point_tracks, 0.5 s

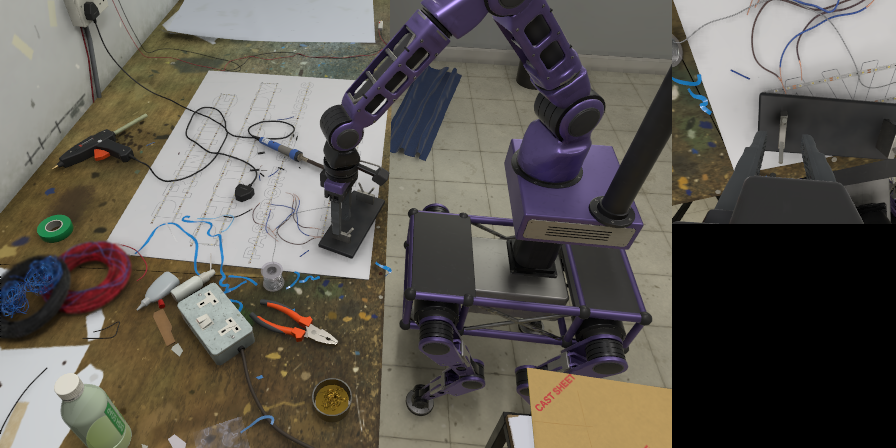R 12 -5 1101, 1 70 72, 42 -65 63, 36. Camera 860, 0 -70 -72
0: (340.5, 178.7, 1.015)
1: (335.0, 229.4, 1.084)
2: (345.9, 212.5, 1.119)

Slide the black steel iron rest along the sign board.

0: (340.4, 194.4, 1.044)
1: (335.0, 242.9, 1.112)
2: (345.6, 226.0, 1.148)
